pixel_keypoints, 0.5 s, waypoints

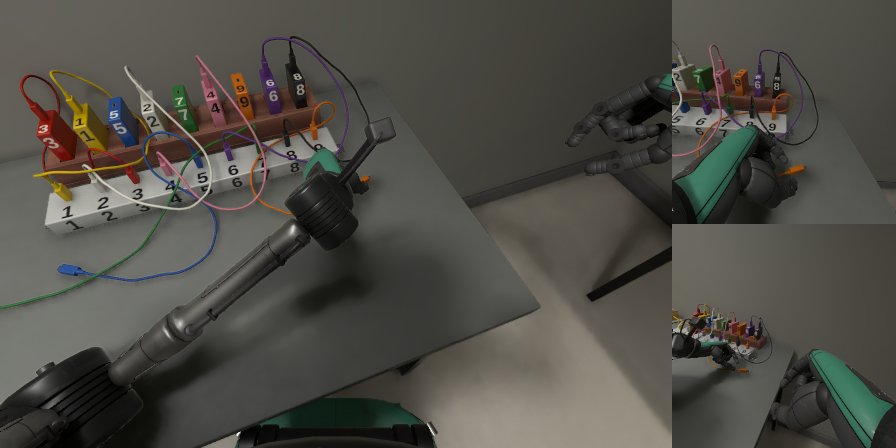R 300 -86 382, -57 43 70, -34 -90 28, 13, tips 15 27 125, 15 67 126, 6 44 74, -10 40 66, -22 39 59. L 32 -76 545, 53 8 85, 61 65 -44, 12, tips 15 -28 125, 15 -66 125, 7 -43 74, -10 -40 66, -22 -39 59. Base. Head 0 48. Camera 460, 0 -55 -83

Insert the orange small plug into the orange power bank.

R878277501757406502743376499t500500500i500500500m500500500r500500499l500500499 L484412571525440564516428556t500497500i500503501m499500501r500500500l501500500 B500500500 E499499
